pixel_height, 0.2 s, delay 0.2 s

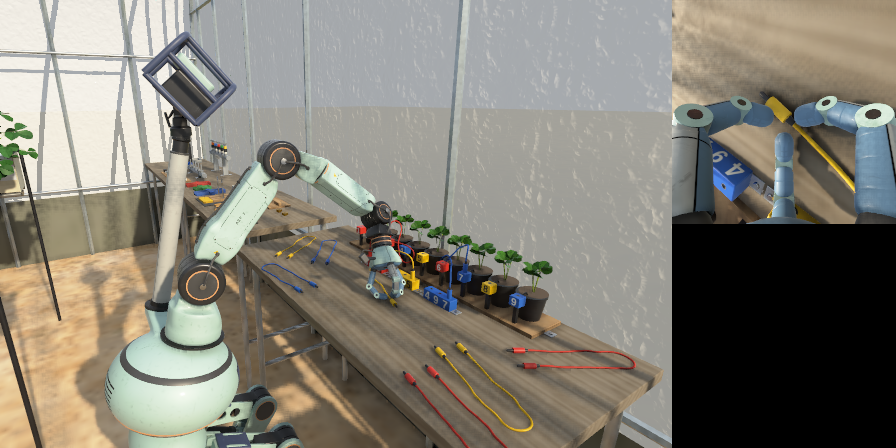R 157 546 1041, 14 82 -55, -21 57 79, 22, tips 0 -19 133, 17 9 133, -17 10 133. Base. Camera 561, 0 30 96, 100 1 0

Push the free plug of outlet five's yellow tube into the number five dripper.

R391300006500500500499t500500500i500500500m500500500 B500500500
